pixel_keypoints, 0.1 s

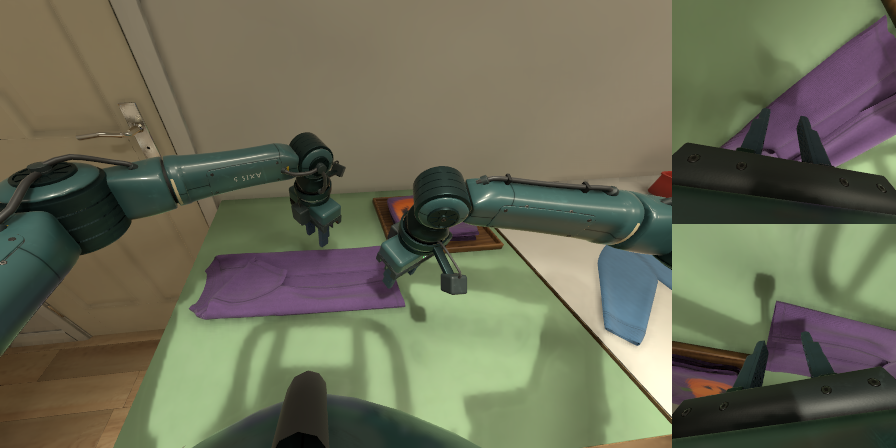R 122 96 471, -4 62 79, -85 39 -35, 44. L -43 26 566, 0 66 75, 67 56 -49, 36. Base. Head -6 40. Camera 1243, 0 -76 -64

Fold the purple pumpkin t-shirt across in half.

R579528501574569499546587511 L492458504502524512484506503 E500500
